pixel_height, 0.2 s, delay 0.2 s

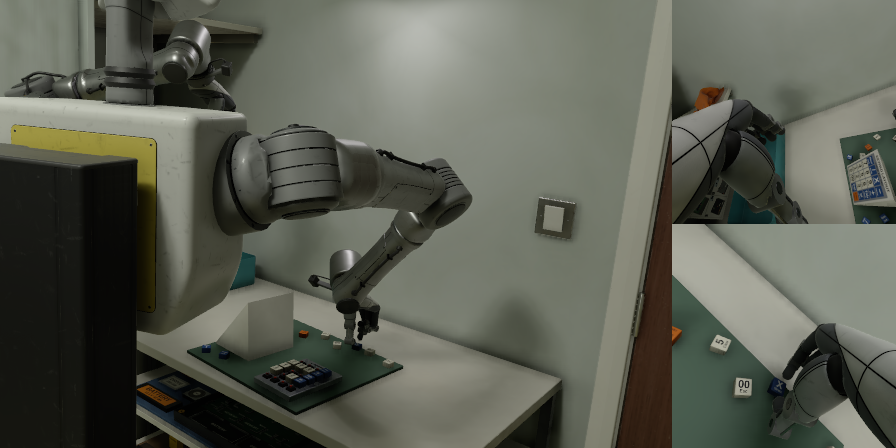R 89 590 1444, -1 100 -1, 51 1 86, 14, tips 16 30 122, 18 72 124, 7 47 80, -10 43 72. L -253 129 1416, 0 100 0, -32 0 -95, 104, tips 9 10 133, 25 -112 135, 6 -113 135, -11 -113 131. Base. Camera 621, 1 20 98, 100 -7 0

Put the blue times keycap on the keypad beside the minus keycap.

R356342026501505499499t501501500i500500500m500500500r500500500 L218142493 B500500500
